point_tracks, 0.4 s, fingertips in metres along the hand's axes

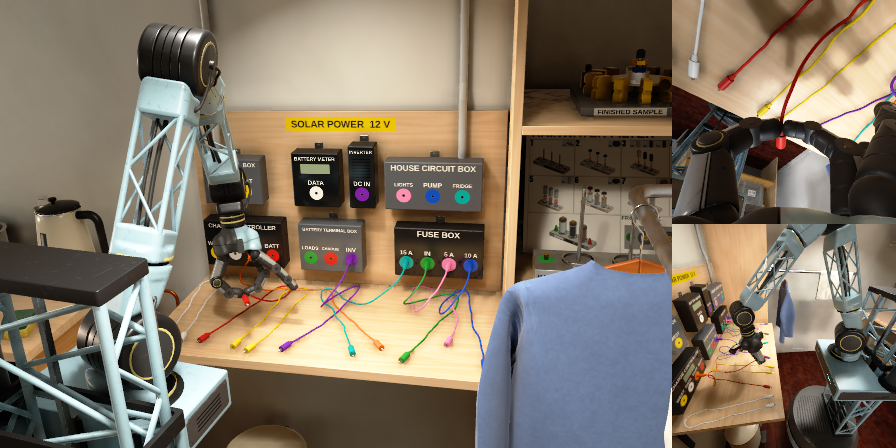R -225 175 1632, 13 97 20, 94 -18 28, 0, tips 0 -15 158, 30 117 163, 0 8 160, -30 117 163. Base. Camera 836, -5 -93 -35
0: (236.2, 247.2, 1.609)
1: (239.8, 295.0, 1.630)
2: (247.8, 293.3, 1.635)
3 thumb: (0.000, -0.015, 0.158)
4 index: (0.030, 0.117, 0.163)
5 middle: (0.000, 0.008, 0.160)
6 ring: (-0.030, 0.117, 0.163)
base: (0.000, 0.000, 0.000)

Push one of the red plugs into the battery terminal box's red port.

0: (246.6, 242.2, 1.608)
1: (254.3, 289.7, 1.630)
2: (260.4, 286.7, 1.644)
3 thumb: (0.000, -0.012, 0.157)
5 middle: (0.000, 0.003, 0.158)
6 ring: (-0.030, 0.118, 0.163)
